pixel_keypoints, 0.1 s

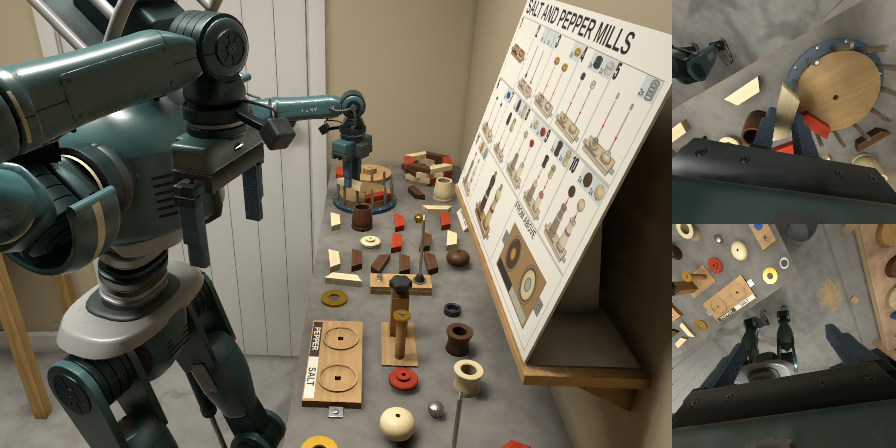R -125 9 633, 0 89 46, -36 43 -83, 110. L 43 -115 1464, 0 89 45, 68 -33 66, 23. Base. Camera 662, 0 -89 -45

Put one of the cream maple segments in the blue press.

R382361500 L518368516519428511516432521 B500500500
